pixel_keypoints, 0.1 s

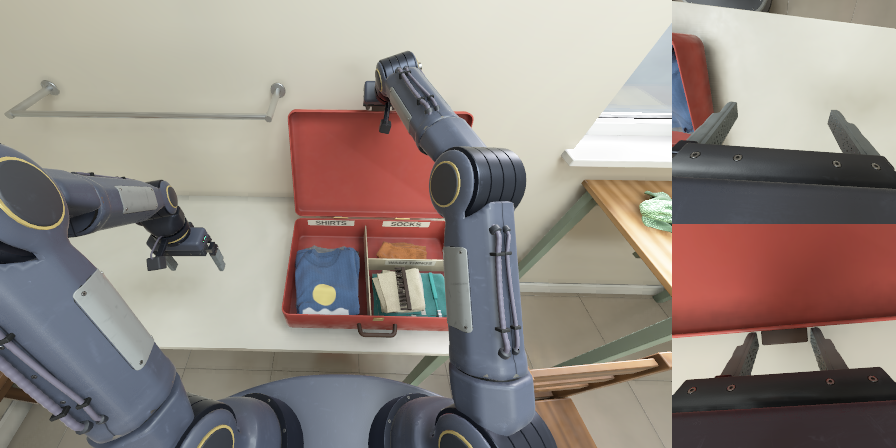R 125 -329 776, 2 -15 99, -100 -2 2, 61. L -340 101 685, 0 64 77, -100 -1 1, 108. Base. Head 0 50. Camera 821, 0 -64 -77

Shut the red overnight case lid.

R551301500557322500530321500 L340515500 B500500500 E499500
